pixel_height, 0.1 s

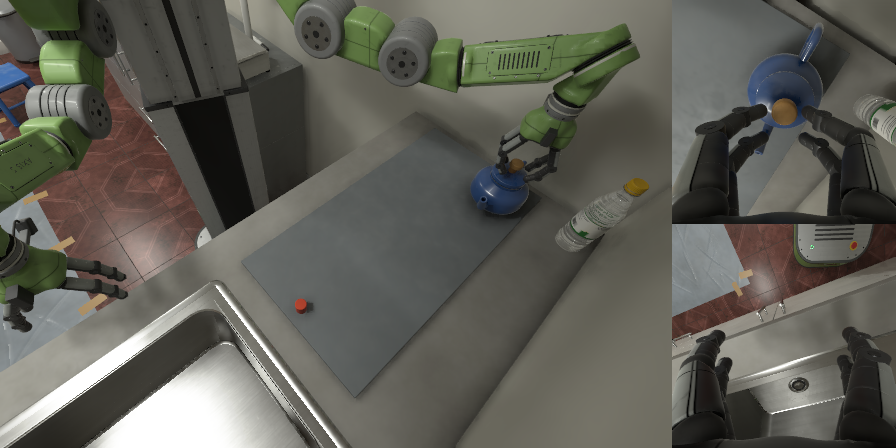R -429 566 203, 0 100 0, 91 0 40, 126, tips 18 -74 147, 18 74 147, -18 74 147, -18 -74 147. L 432 506 505, 0 100 1, 92 1 -39, 37, tips 18 27 146, 18 -26 146, -18 -26 147, -18 26 147. Base. Camera 652, 4 83 56, 100 -5 0

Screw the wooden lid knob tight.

R073299085500500500500 L521167147500443499499t500500500i500500500m500500500r500500500 B500500500
